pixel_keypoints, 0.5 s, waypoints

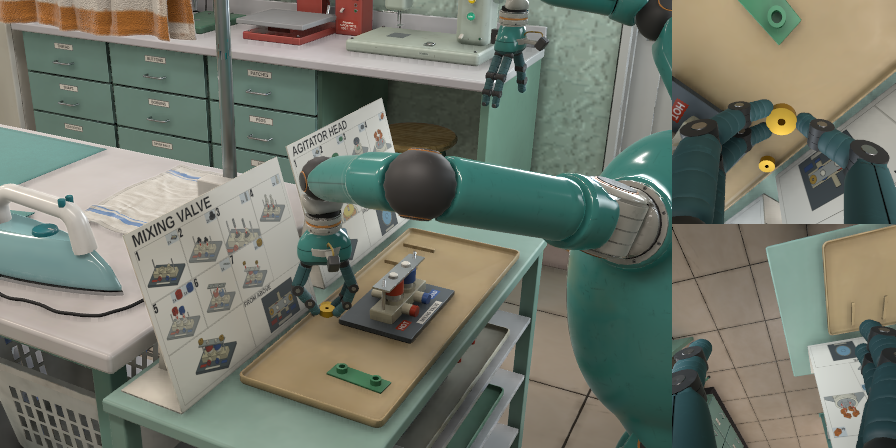R 370 -284 1840, -1 92 40, -61 32 -73, 126, tips 0 -75 146, 12 74 147, -12 74 147. L -18 141 1458, 2 91 41, -99 8 -15, 19, tips 0 18 145, 12 -17 146, -12 -18 146. Base. Camera 798, 0 -92 -40

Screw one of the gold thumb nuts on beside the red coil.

R673220500 L540468529536565525544557533t500493498i500505498m500506498
